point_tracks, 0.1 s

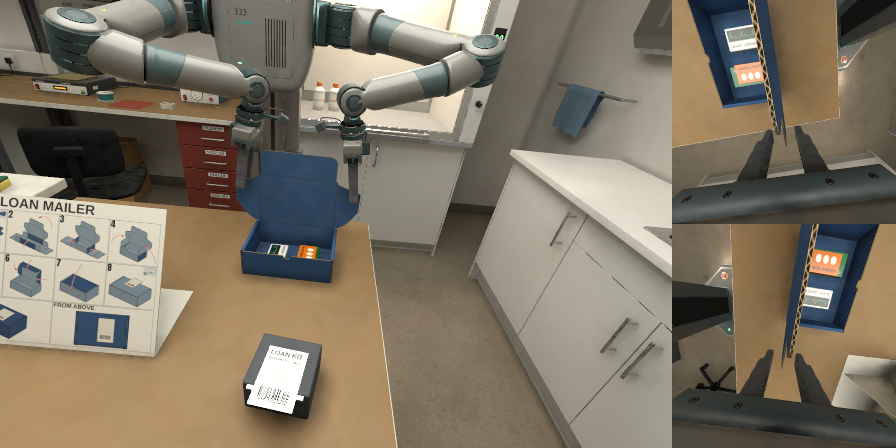R -265 -126 921, -24 83 51, -6 51 -86, 40. L 51 -84 924, 4 86 51, 6 -51 86, 40. Base. Camera 1388, 9 -85 -52
0: (246.5, 139.0, 0.859)
1: (245.6, 175.2, 0.946)
2: (239.2, 183.4, 0.895)
10: (352.0, 153.5, 0.862)
11: (352.8, 189.5, 0.949)
12: (352.6, 198.5, 0.898)
base: (0.000, 0.000, 0.000)

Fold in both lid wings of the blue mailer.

0: (246.2, 142.0, 0.863)
1: (243.5, 180.4, 0.933)
2: (241.4, 183.2, 0.916)
10: (352.2, 153.8, 0.863)
11: (352.9, 192.7, 0.933)
12: (352.9, 195.7, 0.916)
